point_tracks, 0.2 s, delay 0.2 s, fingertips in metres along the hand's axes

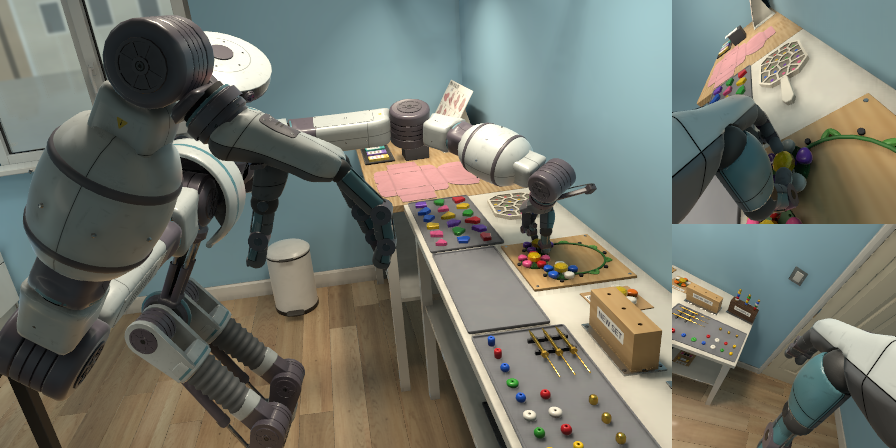R -21 29 598, 14 92 37, 98 -7 -19, 119, tips 21 -14 152, 30 130 154, 6 130 155. L 548 55 1464, 13 92 38, 11 36 -93, 12, tips 24 -35 133, 26 -82 136, 9 -54 87. Camera 1546, -13 -92 -37
0: (298.6, 144.4, 0.553)
1: (256.8, 252.9, 0.611)
2: (378.3, 245.3, 0.584)
3 thumb: (0.021, -0.014, 0.152)
4 index: (0.030, 0.130, 0.154)
5 middle: (0.006, 0.130, 0.155)
10: (536.5, 202.0, 1.419)
11: (538.7, 245.4, 1.449)
12: (533.4, 240.7, 1.479)
13 thumb: (0.024, -0.035, 0.133)
14 index: (0.026, -0.082, 0.136)
15 middle: (0.009, -0.054, 0.087)

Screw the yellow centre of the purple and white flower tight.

0: (298.8, 144.4, 0.553)
1: (257.0, 252.9, 0.611)
2: (378.5, 245.3, 0.584)
10: (537.1, 201.8, 1.423)
11: (535.6, 244.3, 1.460)
12: (537.8, 241.3, 1.475)
13 thumb: (0.024, -0.037, 0.132)
14 index: (0.027, -0.078, 0.134)
